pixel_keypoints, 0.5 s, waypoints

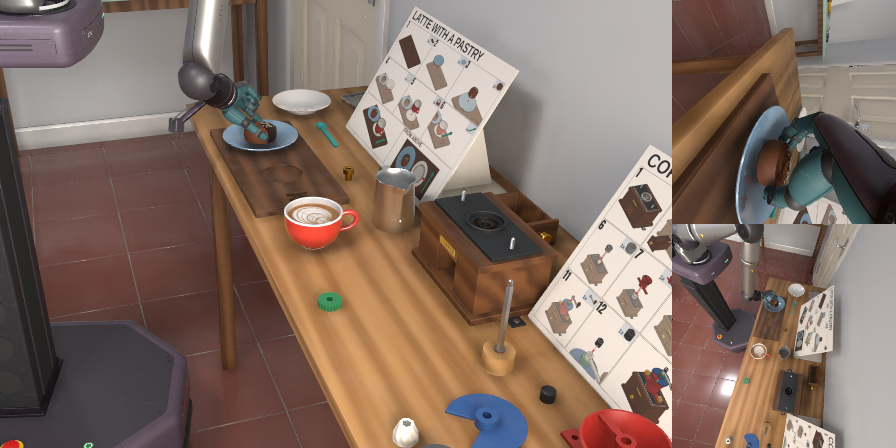R -163 -200 1650, 64 53 56, -31 -49 82, 57, tips 15 9 125, 24 82 126, 6 81 125, -10 42 60, -21 41 54. Base. Camera 1488, 3 -86 -50

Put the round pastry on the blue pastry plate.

R381306501428373494417345507t500484500i500515500m500516500r500500502l500500502
